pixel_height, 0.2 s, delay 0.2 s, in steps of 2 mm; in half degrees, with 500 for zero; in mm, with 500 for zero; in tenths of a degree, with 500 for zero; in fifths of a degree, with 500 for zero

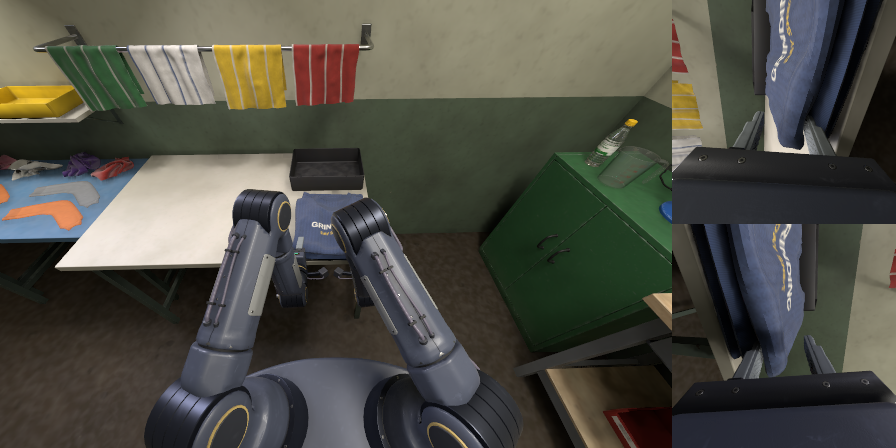R 90 706 508, -2 27 96, -1 -96 27, 52. L -127 706 507, -2 26 97, 0 97 -26, 52. Base. Head 0 49. Camera 1579, 0 75 66, 100 0 0

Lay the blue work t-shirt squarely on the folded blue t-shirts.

R359243436500500500501 L301243436500500500501 B500500500 E501500
